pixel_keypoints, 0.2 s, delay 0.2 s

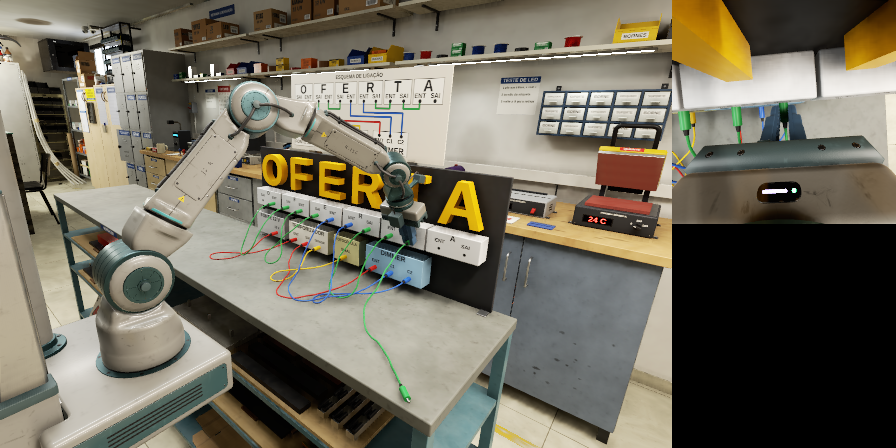R 200 42 1013, 28 77 58, 74 21 -64, 11. Base. Camera 1363, 2 -96 -29

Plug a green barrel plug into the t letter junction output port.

R564469498564518504580525493 B500500500
